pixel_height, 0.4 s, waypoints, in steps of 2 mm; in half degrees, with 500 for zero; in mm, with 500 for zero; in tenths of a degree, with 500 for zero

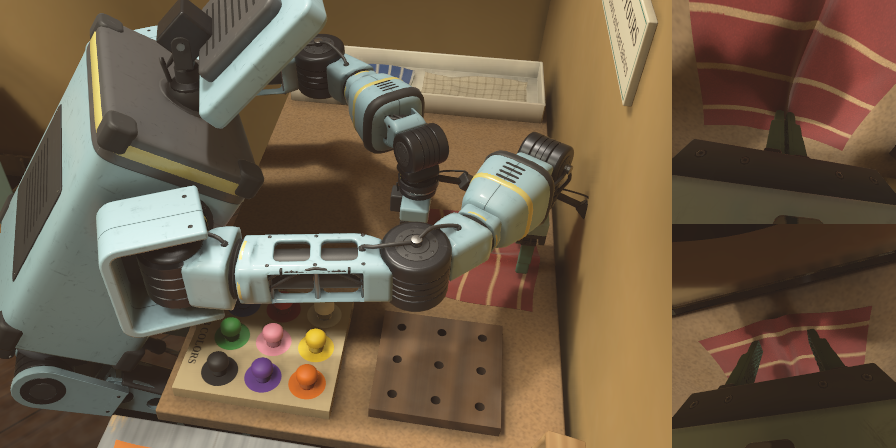R 324 906 914, 0 100 1, -18 1 -98, 64. L 135 916 956, 1 100 0, -19 0 -98, 2. Base. Camera 1730, -1 67 74, 100 1 0

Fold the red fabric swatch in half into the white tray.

R521254408500500500496 L413240405500500500503 B500500500
